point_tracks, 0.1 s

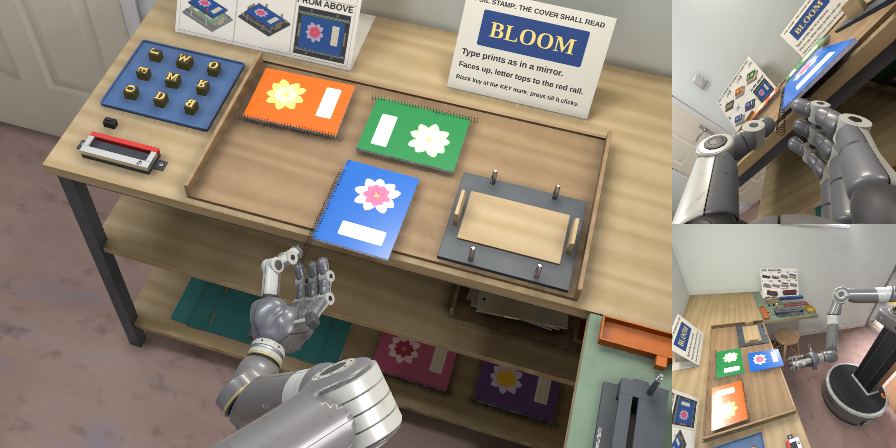R -61 74 1537, 30 -77 56, 62 60 51, 24, tips 0 -24 175, 30 18 177, 0 23 178, -30 18 177. Base. Camera 1303, -1 -59 -81
0: (279.3, 318.8, 1.470)
1: (294.0, 256.5, 1.526)
2: (309.2, 270.4, 1.548)
3: (0.000, -0.024, 0.175)
4: (0.030, 0.018, 0.177)
5: (0.000, 0.023, 0.178)
6: (-0.030, 0.018, 0.177)
base: (0.000, 0.000, 0.000)

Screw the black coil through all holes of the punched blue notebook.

0: (278.4, 318.1, 1.470)
1: (289.4, 257.0, 1.534)
2: (313.3, 269.4, 1.541)
3: (0.000, -0.027, 0.176)
4: (0.030, 0.024, 0.177)
5: (0.000, 0.025, 0.178)
6: (-0.030, 0.024, 0.177)
